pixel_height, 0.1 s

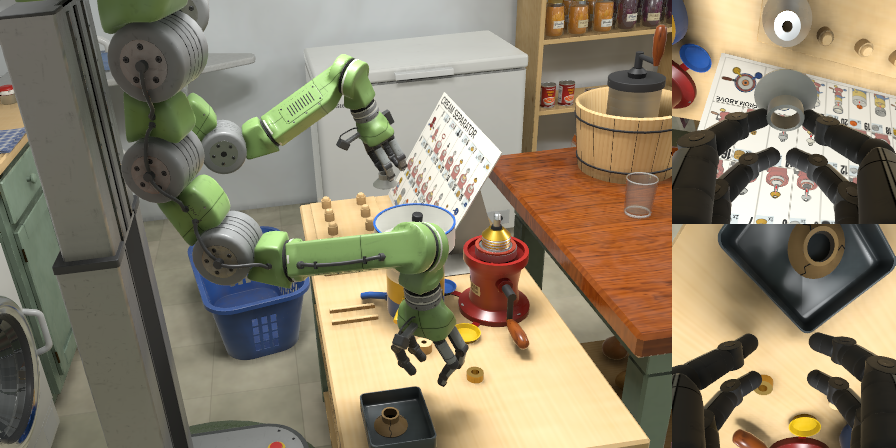R 111 773 937, 9 99 8, -82 3 57, 42, tips 19 -29 147, 18 29 146, -18 29 146, -18 -29 146. L 87 620 1462, 35 93 14, -35 -1 94, 24, tips 18 21 147, 18 -19 147, -18 -11 144, -18 10 144. Base. Camera 856, -3 46 89, 100 7 0

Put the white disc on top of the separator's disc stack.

R443357082498447501500t500500500i500500500m500500499r500500500 L402166249500518500485t500492498i500510497m500501500r500499500 B500500500
